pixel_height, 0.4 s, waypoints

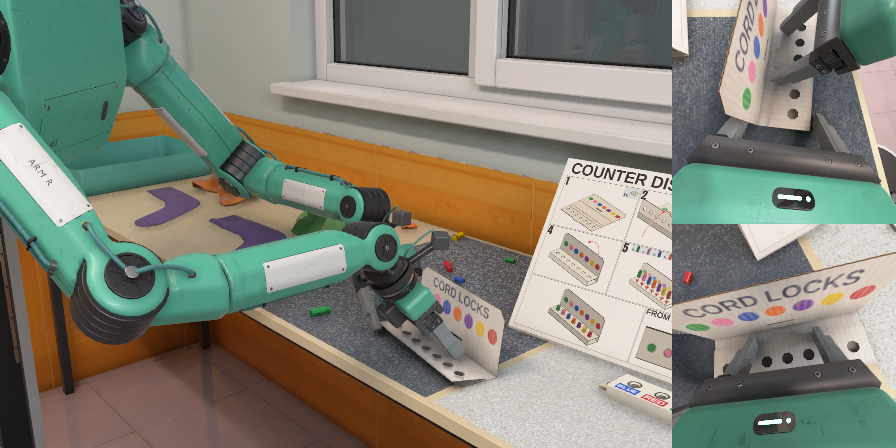R 151 530 1116, 54 81 22, 38 0 -92, 82. L 99 534 1204, 27 77 -58, -92 2 -39, 89. Camera 552, -1 29 96, 100 2 0

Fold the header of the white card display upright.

R441338020500499501500 L403317018500501500494
